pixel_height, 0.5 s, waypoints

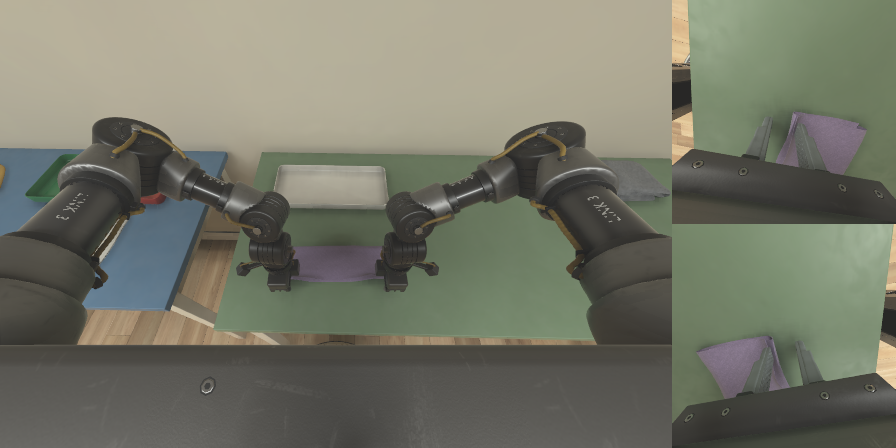R 146 674 240, 0 100 0, 0 0 -100, 32. L -139 674 240, 0 100 0, -1 0 100, 32. Base. Head 0 57. Camera 700, 0 84 54, 100 0 0

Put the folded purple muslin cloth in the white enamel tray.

R386280030 L286280030500500500500 B500500500 E499500
